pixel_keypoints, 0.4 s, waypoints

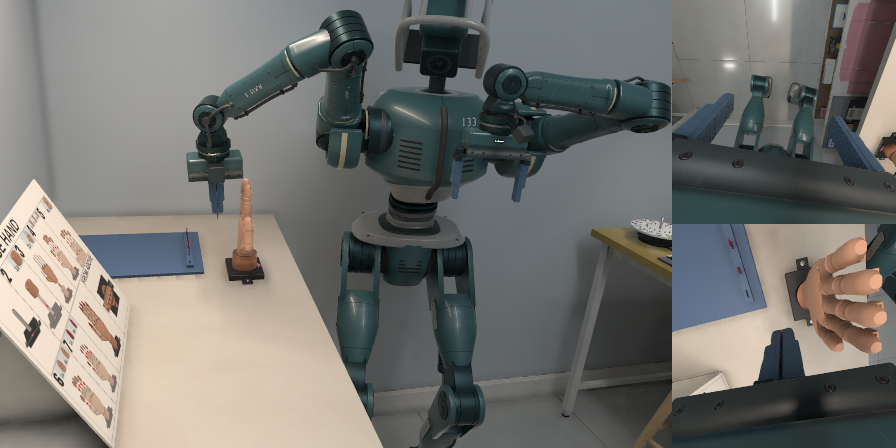R -256 -39 1250, -5 86 52, 97 -9 24, 1. L 286 -59 1109, -7 94 34, -100 -5 -8, 110. Base. Camera 586, 7 -94 -34

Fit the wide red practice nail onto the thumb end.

R407381483407459485414458483 L658360500615450500680456500 B500500500
